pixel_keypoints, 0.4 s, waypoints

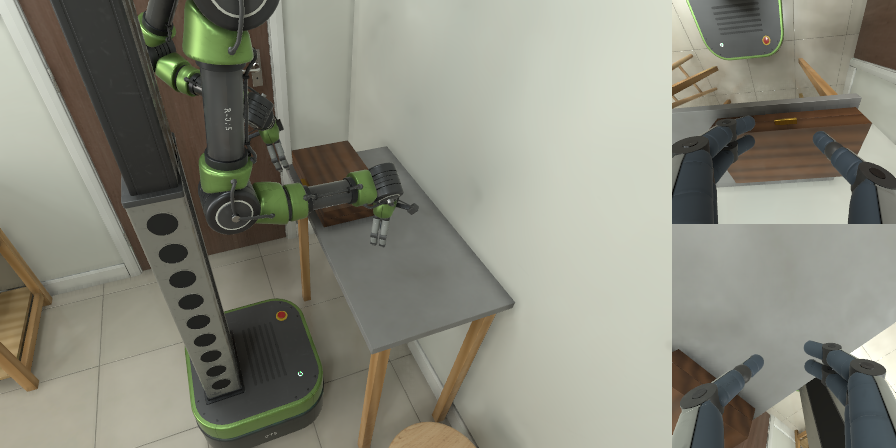R 123 27 1125, -2 73 68, -27 65 -71, 44, tips 0 -31 146, 12 30 147, -12 30 147. L -170 -204 1293, 24 64 73, -18 -71 68, 63, tips 0 41 146, 12 -39 147, -12 -39 147. Base. Camera 1700, 2 -73 -68

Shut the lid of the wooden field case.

R548463500546501503541526498t500500500i500500500m500500500 L427347486439380494443411479t500514500i500486500m500486500 B500500500
